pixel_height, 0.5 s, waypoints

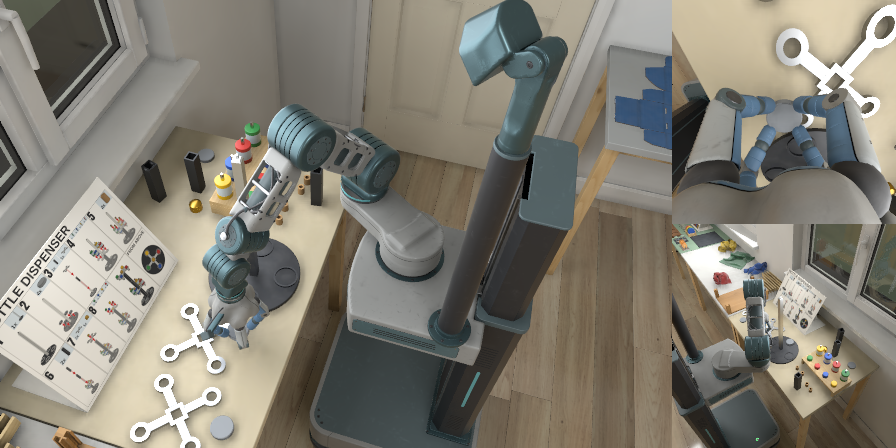R -197 1226 664, -2 100 2, -33 -3 94, 40, tips 0 -29 156, 29 0 156, 0 30 156, -30 0 156. Base. Camera 1281, 2 78 62, 100 -2 0

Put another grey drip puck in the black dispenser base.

R244295050504469500486t500521490i465500481m500466481r534500481 B500500500
